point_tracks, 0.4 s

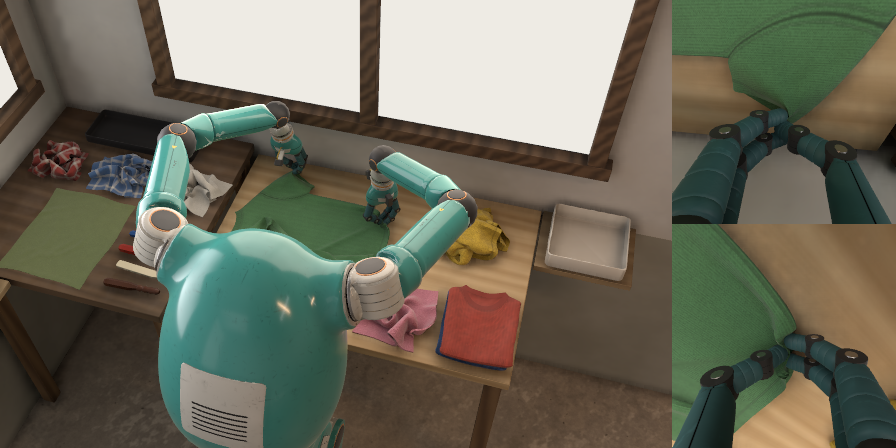R 124 -10 2182, 2 66 75, 88 -36 30, 0, tips 0 -5 140, 12 8 143, -12 8 143. L -120 -165 2279, 16 53 83, -94 -16 29, 0, tips 0 -1 141, 12 -5 146, -12 0 144. Base. Camera 2407, -2 -66 -75
0: (381.0, 189.4, 2.091)
1: (376.7, 220.7, 2.179)
2: (383.0, 218.1, 2.185)
3: (0.000, -0.005, 0.140)
4: (0.012, 0.008, 0.143)
5: (-0.012, 0.008, 0.143)
10: (284.4, 140.4, 2.179)
11: (290.1, 165.5, 2.282)
12: (296.6, 166.5, 2.276)
13: (0.000, -0.001, 0.141)
14: (0.012, -0.005, 0.146)
15: (-0.012, 0.000, 0.144)
base: (0.000, 0.000, 0.000)

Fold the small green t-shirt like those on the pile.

0: (380.2, 190.0, 2.091)
1: (375.9, 221.2, 2.178)
2: (382.2, 218.6, 2.184)
3: (0.000, 0.006, 0.135)
4: (0.012, -0.004, 0.139)
5: (-0.012, -0.004, 0.139)
10: (284.4, 140.5, 2.179)
11: (290.1, 165.6, 2.282)
12: (296.6, 166.6, 2.276)
13: (0.000, -0.013, 0.134)
14: (0.012, 0.011, 0.137)
15: (-0.012, 0.012, 0.138)
